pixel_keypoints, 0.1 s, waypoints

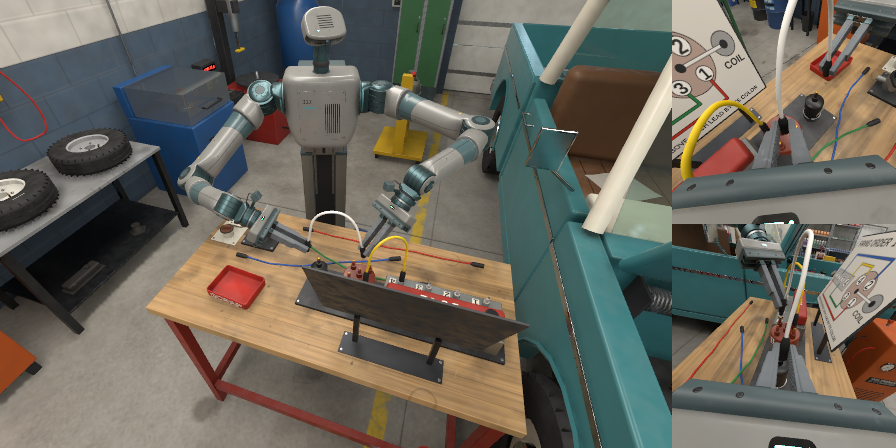R -95 67 996, 88 46 11, -25 65 -72, 17. L 89 78 972, -58 79 20, -55 -56 62, 17. Base. Camera 915, 0 -74 -67

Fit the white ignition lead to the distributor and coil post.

R445511521480532499478539512 L550500521524544491529550503 B500500500
